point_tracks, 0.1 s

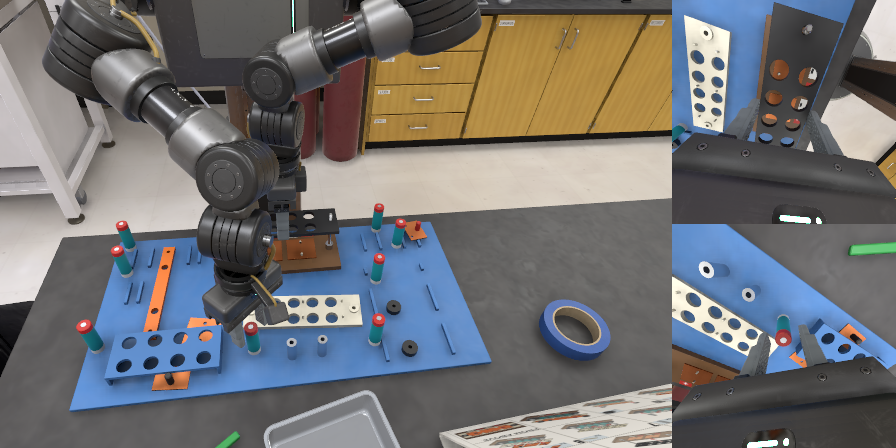R -135 164 672, -5 73 68, -60 53 -61, 41. L -102 -8 809, -5 73 69, -14 -68 72, 66. Base. Camera 662, 5 -72 -69
0: (241.7, 278.2, 0.590)
1: (262.7, 314.1, 0.691)
2: (235.0, 340.1, 0.654)
10: (278.7, 167.2, 0.726)
11: (280.1, 204.0, 0.839)
12: (282.5, 234.7, 0.778)
base: (0.000, 0.000, 0.000)

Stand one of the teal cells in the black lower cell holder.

0: (242.3, 280.0, 0.594)
1: (263.1, 315.7, 0.694)
2: (235.6, 341.6, 0.657)
10: (279.8, 179.5, 0.746)
11: (281.0, 215.7, 0.855)
12: (283.1, 242.7, 0.801)
